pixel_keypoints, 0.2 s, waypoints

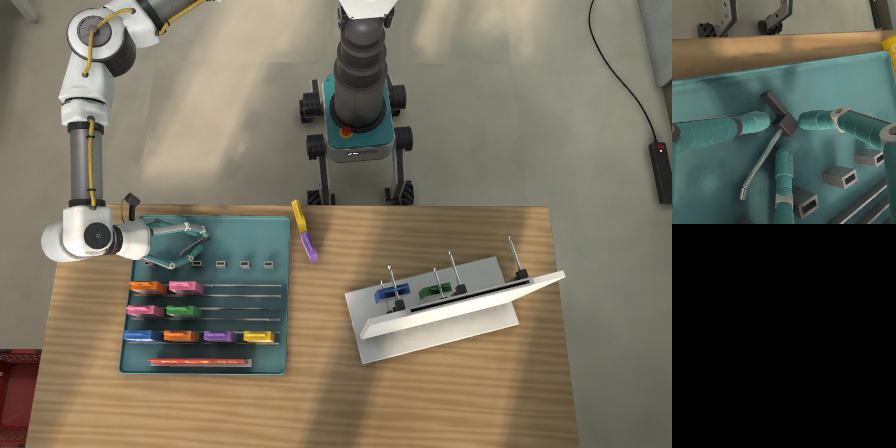R -316 32 1158, 60 1 80, 66 56 -50, 28, tips 0 -20 199, 18 10 200, -17 10 200. Base. Camera 1139, 0 -30 -95

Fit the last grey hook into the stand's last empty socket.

R318522482356508488371524487t500500500i500500500m499500500 B500500500
